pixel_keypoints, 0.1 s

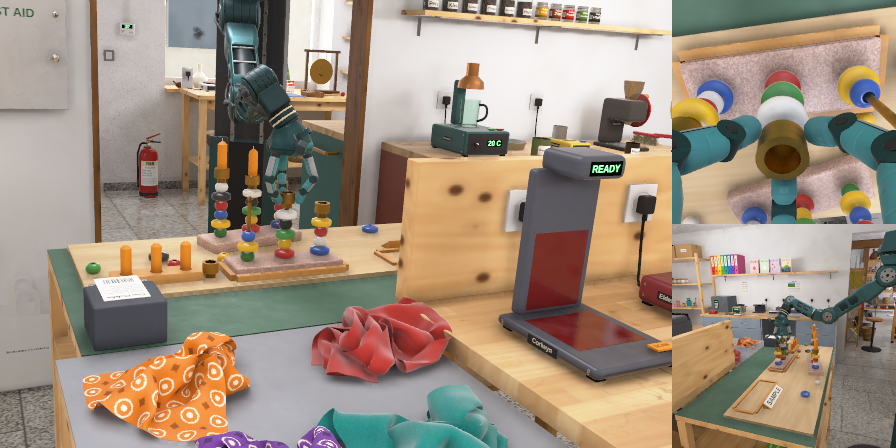R -106 -60 1559, -7 96 25, -98 -12 17, 35, tips 0 -26 152, 21 12 152, -23 13 152. Base. Camera 525, 6 -96 -26

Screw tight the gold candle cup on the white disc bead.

R453374499464457508437457490t500501500i501501501m500500500 B500500500
